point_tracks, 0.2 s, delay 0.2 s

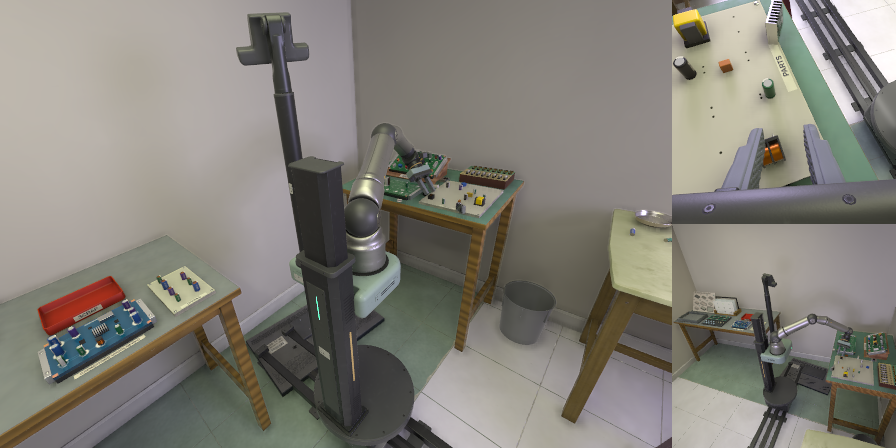R 435 -156 1403, 43 88 -21, -84 31 -44, 34. Base. Camera 607, -8 -88 -47
0: (415.8, 167.9, 1.428)
1: (432.3, 188.1, 1.415)
2: (424.2, 191.1, 1.391)
base: (0.000, 0.000, 0.000)

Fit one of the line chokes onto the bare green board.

0: (413.7, 168.5, 1.427)
1: (431.8, 186.9, 1.432)
2: (426.4, 190.6, 1.398)
